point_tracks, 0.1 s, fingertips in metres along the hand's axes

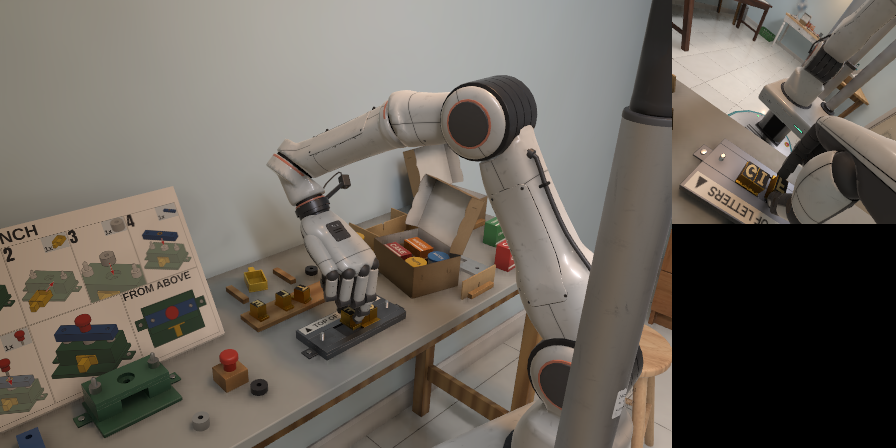R 27 161 1089, 0 91 42, 66 31 -68, 9, tips 22 45 177, 22 87 178, 9 64 89, -14 60 80, -31 59 73. Base. Camera 649, 0 -91 -41
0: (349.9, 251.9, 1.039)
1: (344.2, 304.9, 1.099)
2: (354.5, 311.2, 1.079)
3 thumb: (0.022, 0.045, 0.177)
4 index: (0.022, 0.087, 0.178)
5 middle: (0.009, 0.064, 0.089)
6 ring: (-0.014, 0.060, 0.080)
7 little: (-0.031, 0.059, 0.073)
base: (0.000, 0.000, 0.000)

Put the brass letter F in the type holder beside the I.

0: (351.3, 252.3, 1.043)
1: (347.1, 306.1, 1.100)
2: (354.2, 310.5, 1.086)
3 thumb: (0.023, 0.060, 0.172)
4 index: (0.024, 0.072, 0.174)
5 middle: (0.009, 0.063, 0.089)
7 little: (-0.030, 0.059, 0.073)
